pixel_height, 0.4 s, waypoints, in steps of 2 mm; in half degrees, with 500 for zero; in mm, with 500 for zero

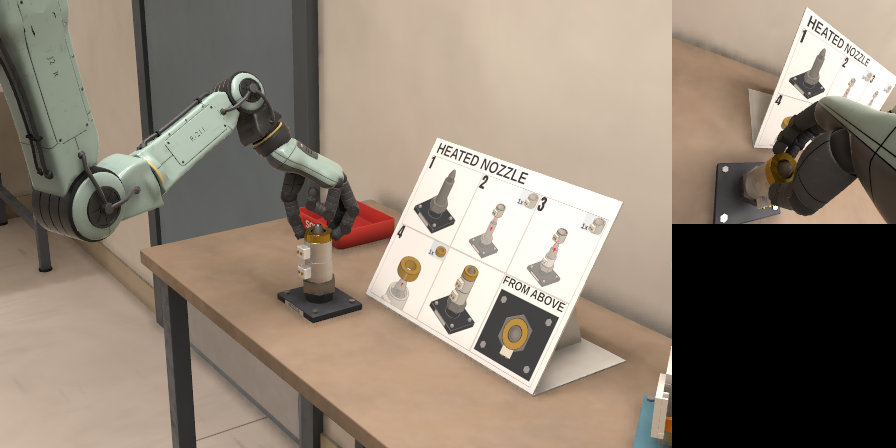R -35 573 1549, 0 100 1, 100 0 -1, 37, tips 15 27 148, 32 80 149, 10 87 150, -14 52 67. Camera 1561, 0 34 94, 100 1 0

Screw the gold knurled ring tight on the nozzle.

R317227495499502501503t500498500i500502500m500501500r500500500
